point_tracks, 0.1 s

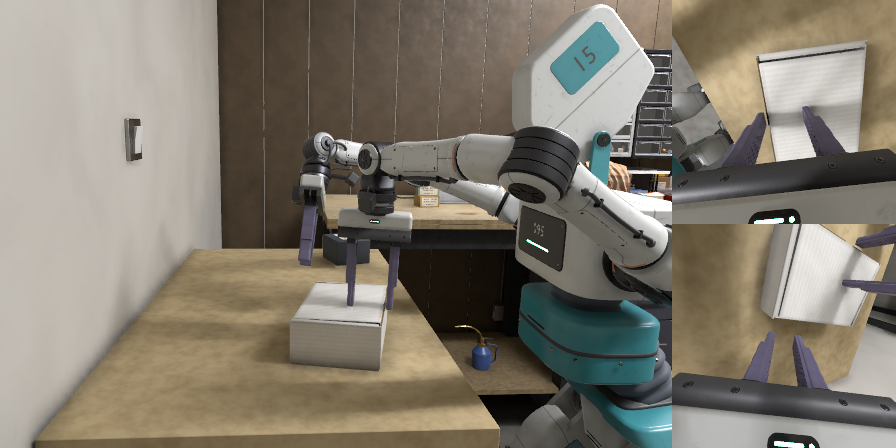R -65 72 1124, -10 95 -30, -2 -30 -95, 30. L 63 140 971, -5 98 18, -99 -7 11, 60. Base. Camera 404, 2 -98 -18
0: (311.0, 203.9, 1.159)
1: (305.2, 259.5, 1.147)
2: (303.4, 253.9, 1.100)
10: (373.3, 235.4, 0.949)
11: (347.7, 297.2, 0.976)
12: (390.9, 301.0, 0.967)
base: (0.000, 0.000, 0.000)

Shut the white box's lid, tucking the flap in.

0: (323.7, 196.0, 1.207)
1: (314.1, 248.7, 1.204)
2: (316.3, 245.2, 1.156)
10: (371.4, 237.5, 0.950)
11: (347.7, 299.8, 0.977)
12: (390.9, 302.5, 0.967)
